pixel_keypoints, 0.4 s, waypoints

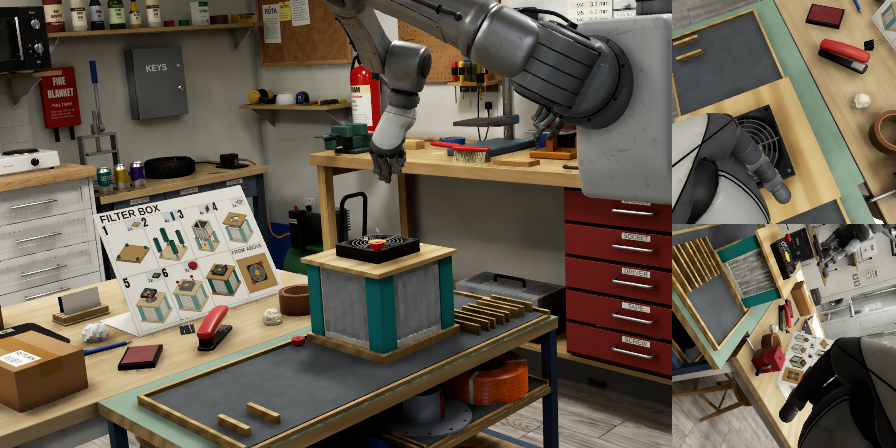R 522 -219 2177, -33 74 58, -77 14 -62, 25, tips 14 22 134, 16 80 135, 7 47 80, -11 43 71. L 119 -114 1817, 23 65 72, 55 -70 46, 17, tips 15 -27 134, 16 -74 135, 7 -47 81, -11 -43 71. Base. Camera 617, -7 -98 -21

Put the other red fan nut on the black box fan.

R729310500712368501699370499t500500500i500500500m500500500r500500499 L539357500543409505541425504t500500500i500500500m500500500r500500500 B500500500
